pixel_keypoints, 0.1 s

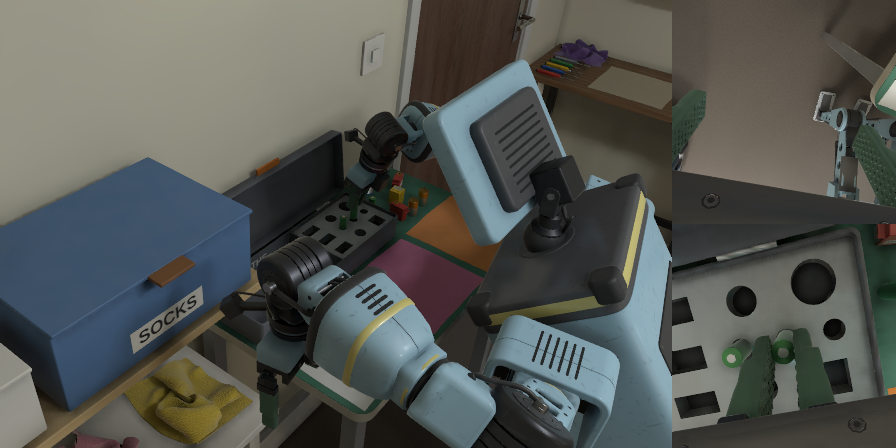R 44 -51 1549, -29 66 70, 60 -44 67, 16. L -60 226 935, -6 81 59, 44 -51 74, 110. Base. Camera 966, 6 -81 -59

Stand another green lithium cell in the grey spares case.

R535412501514471503521464500 B500500500
